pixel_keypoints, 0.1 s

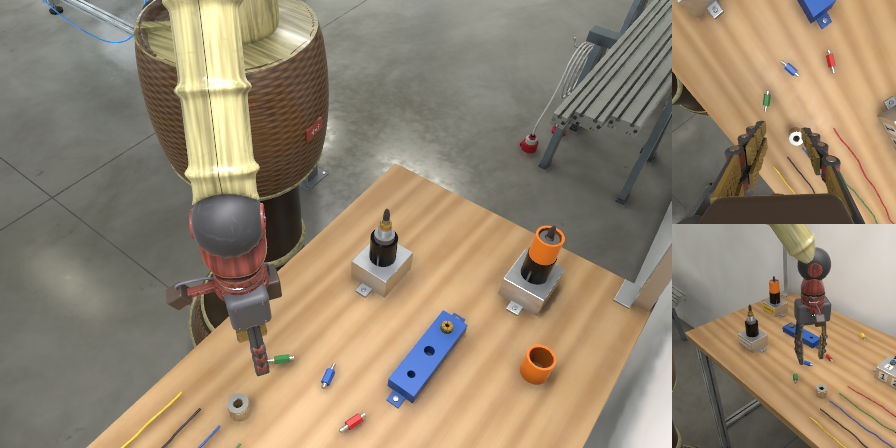R -119 182 846, 1 67 74, 33 70 -63, 51. Base. Camera 883, 0 -67 -74

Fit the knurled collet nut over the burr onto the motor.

R393661511396696508412754511 B500500500
